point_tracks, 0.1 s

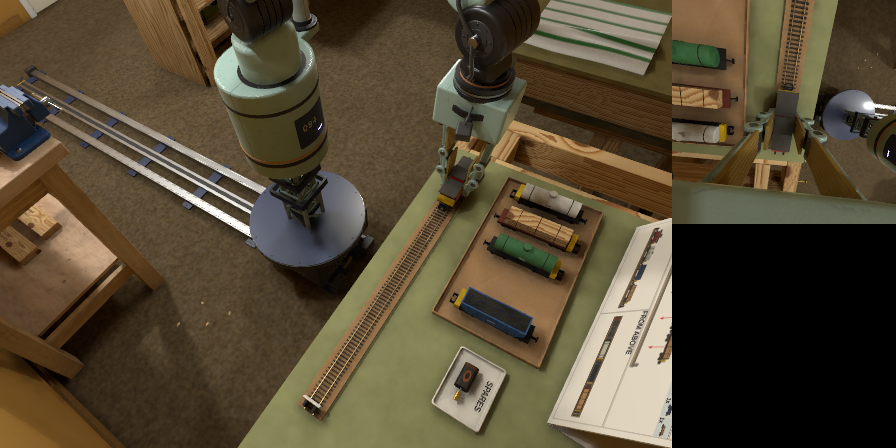R 247 -91 897, 7 54 84, -82 -44 36, 34. Camera 760, -11 -56 -82
0: (467.9, 135.8, 0.796)
1: (469.8, 183.3, 0.887)
2: (445.3, 172.5, 0.906)

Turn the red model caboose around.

0: (465.2, 134.8, 0.800)
1: (468.4, 182.3, 0.889)
2: (445.9, 173.0, 0.908)
